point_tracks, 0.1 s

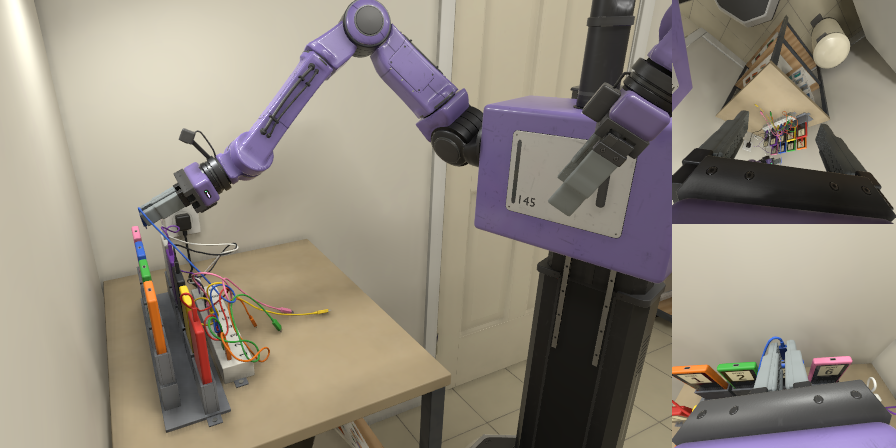R -338 -18 884, -83 52 -18, -45 -44 78, 11. L 279 -44 586, -42 72 55, -47 34 -81, 94. Base. Camera 1343, -3 -93 -37
0: (206.3, 179.2, 0.905)
1: (149.1, 216.7, 0.872)
2: (146.5, 209.4, 0.895)
10: (645.9, 100.3, 0.520)
11: (564.2, 201.0, 0.539)
12: (572.3, 174.0, 0.632)
base: (0.000, 0.000, 0.000)

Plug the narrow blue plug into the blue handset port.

0: (203.8, 196.1, 0.918)
1: (142.6, 226.1, 0.878)
2: (141.5, 222.4, 0.894)
10: (645.5, 100.3, 0.520)
11: (563.9, 201.0, 0.539)
12: (572.0, 174.1, 0.632)
